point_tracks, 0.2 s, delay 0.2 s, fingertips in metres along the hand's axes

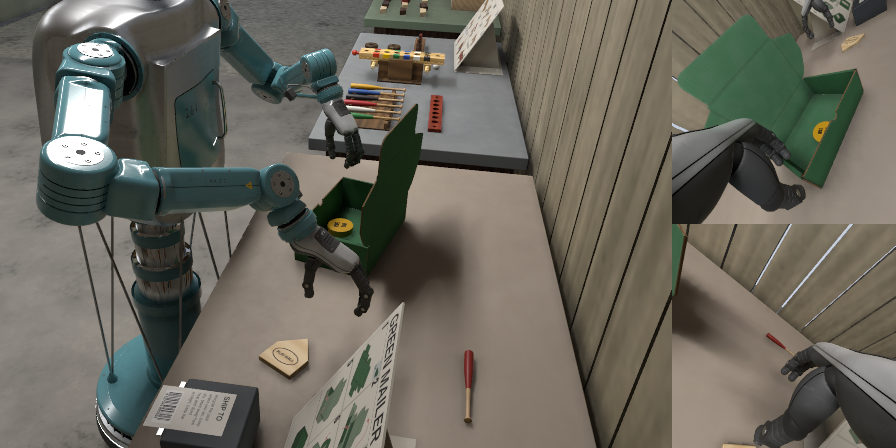R -2 124 1033, -3 85 53, 93 21 -29, 77, tips 15 1 124, 21 93 125, 4 93 125. L 11 -157 1470, -3 84 54, -67 -42 61, 40, tips 15 -19 124, 21 -75 126, 4 -74 125. Base. Camera 777, 3 -85 -53
0: (335.8, 237.4, 0.969)
1: (307.4, 289.9, 1.047)
2: (361.1, 304.0, 1.019)
3 thumb: (0.015, 0.001, 0.124)
4 index: (0.021, 0.093, 0.125)
5 middle: (0.004, 0.093, 0.125)
10: (341.8, 110.1, 1.406)
11: (331.3, 152.9, 1.489)
12: (348.4, 161.7, 1.452)
13 thumb: (0.015, -0.019, 0.124)
14 index: (0.021, -0.075, 0.126)
15 middle: (0.004, -0.074, 0.125)
base: (0.000, 0.000, 0.000)

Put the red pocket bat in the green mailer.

0: (353.2, 261.6, 0.919)
1: (324.1, 312.7, 1.001)
2: (377.6, 333.0, 0.963)
10: (341.8, 110.0, 1.406)
11: (331.4, 152.9, 1.488)
12: (348.4, 161.7, 1.452)
14 index: (0.022, -0.075, 0.125)
